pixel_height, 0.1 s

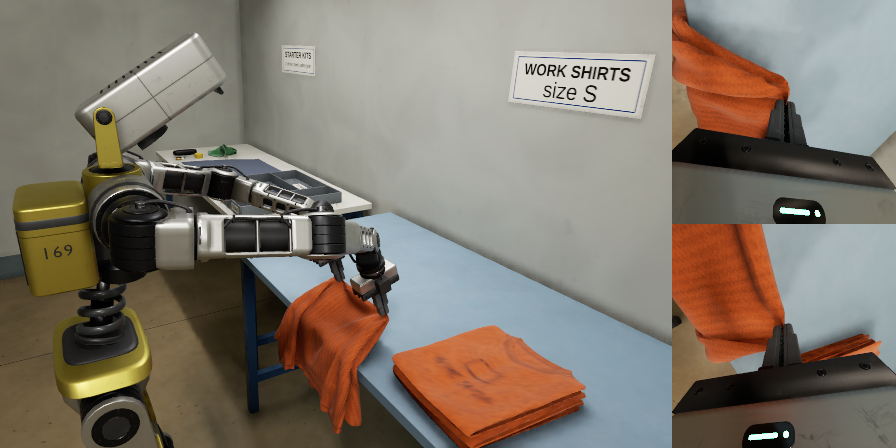R 132 627 1095, 27 95 16, 82 -31 49, 2. L 23 626 1281, 27 95 15, 82 -31 48, 3. Base. Camera 724, 1 34 94, 100 -2 0

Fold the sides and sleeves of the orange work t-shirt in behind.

R382308097500500500498 L338275098500500500497 B500500500
